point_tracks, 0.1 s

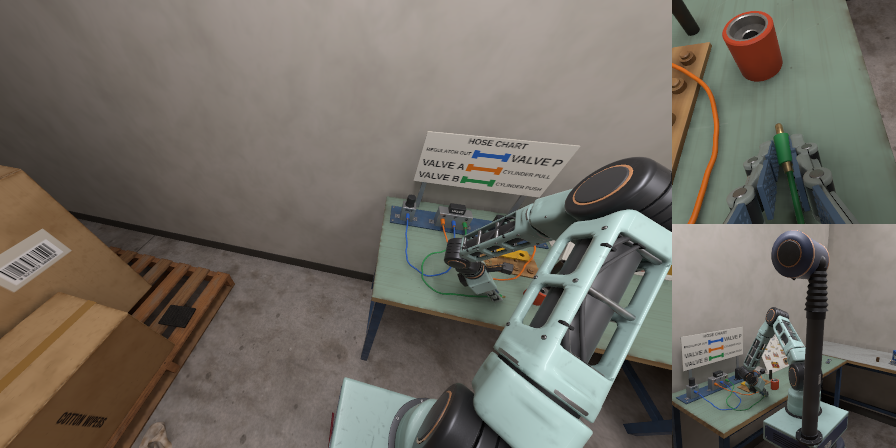R 531 235 749, 69 55 47, -6 69 -72, 14. Base. Head 14 45. Camera 717, 0 -71 -70
0: (479.9, 277.6, 0.693)
1: (491.3, 288.5, 0.762)
2: (495.9, 297.9, 0.737)
base: (0.000, 0.000, 0.000)
head: (0.248, 0.780)

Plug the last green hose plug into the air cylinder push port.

0: (482.4, 275.8, 0.683)
1: (494.5, 289.0, 0.747)
2: (497.3, 294.6, 0.733)
head: (0.246, 0.781)
